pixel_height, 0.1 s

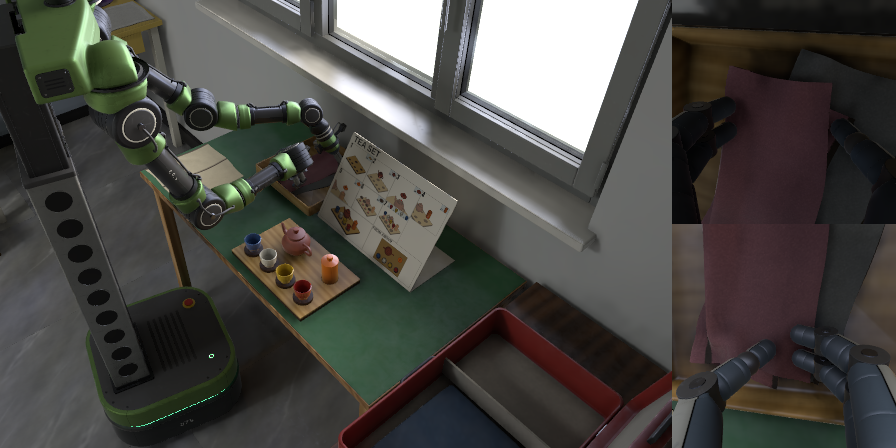R -140 1301 1586, 10 93 36, 69 20 -70, 12, tips 0 -15 145, 12 14 146, -12 14 146. L -16 1294 1702, 8 90 44, 67 28 -69, 79, tips 0 49 146, 12 -47 147, -12 -47 147. Base. Camera 1338, 0 69 73, 100 0 0

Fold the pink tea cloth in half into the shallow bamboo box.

R293180033500500500501t500500500i500500500m500500500 L330156043500500500501t500500500i500499500m500499500 B500500500
